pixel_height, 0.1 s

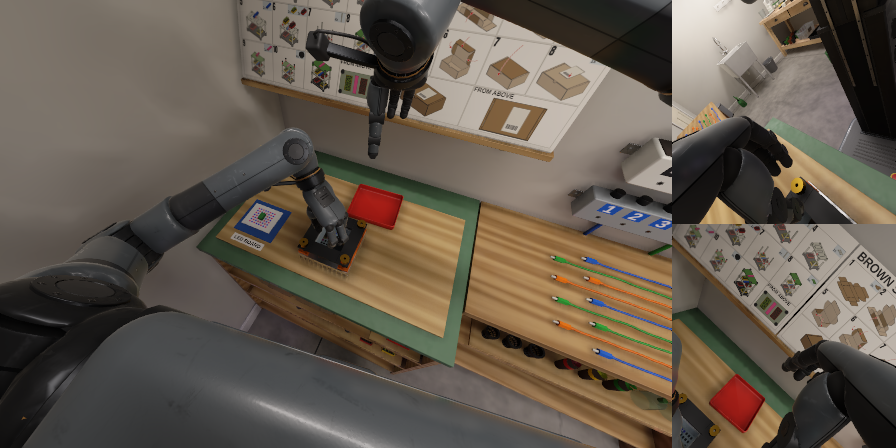R 77 261 377, 0 100 0, 28 0 96, 96, tips 17 -13 122, 29 106 123, 6 107 125, -18 107 121. L -25 514 315, 0 100 -1, -69 1 72, 36, tips 17 -21 124, 26 -73 125, 6 -73 125, -13 -40 67. Base. Head 16 56. Camera 714, 0 83 56, 100 0 0

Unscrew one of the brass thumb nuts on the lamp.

R379128454500500500500 L338244168501527500501t500501501i501499500m500501500r500500500 B500500500
